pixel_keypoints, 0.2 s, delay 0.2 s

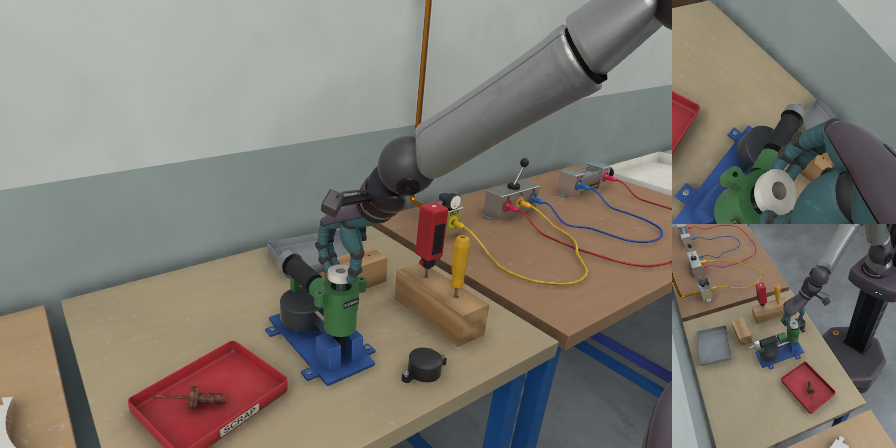R 8 73 822, -2 90 44, -61 -36 71, 35, tips 15 21 124, 24 71 126, 6 71 126, -10 41 60, -22 40 54. Camera 1455, 2 -91 -42

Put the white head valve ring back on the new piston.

R506480508512588515497571501t501504499i500497499m500498500r500500501l501500501
